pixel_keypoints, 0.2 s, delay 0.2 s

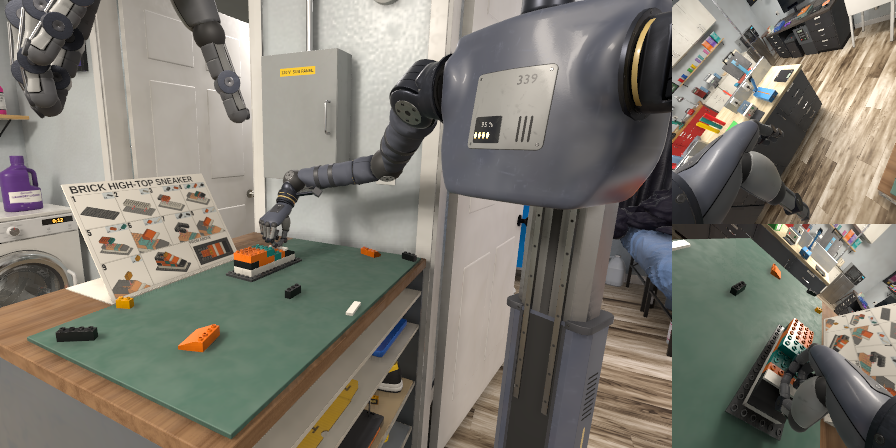R -176 73 1159, -1 98 20, -51 16 -84, 0, tips 18 41 105, 19 51 106, 7 43 70, -10 40 62, -21 40 56. L -126 -84 263, -2 98 21, 84 -10 54, 96, tips 15 12 123, 21 -106 124, 4 -106 125, -13 -107 122, -28 -104 102. Base. Camera 371, 2 -98 -21

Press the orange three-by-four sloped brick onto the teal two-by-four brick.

R441460495447516506437521484t498475503i495529504m500500503r500500503l500500503 L303087501 B500500500
